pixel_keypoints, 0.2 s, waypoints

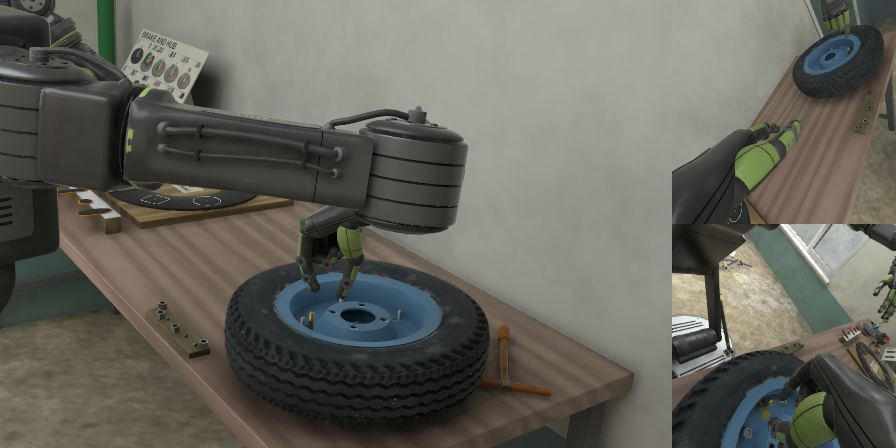R -10 80 1088, -5 93 36, -91 -19 36, 11, tips 15 28 124, 15 65 125, 6 43 74, -10 40 66, -22 39 59. L -391 -159 1384, -7 94 33, -100 -6 -2, 32, tips 68 -88 86, 32 -130 110, 5 -139 115, -21 -130 111, -46 -110 96. Base. Camera 607, 7 -94 -34

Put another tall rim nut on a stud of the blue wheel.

R458450514464580515447574515t500500500i500500500m500500500r500500500l500500500 L263248500249354500282358500t500501500i500499499m500500501l500499499
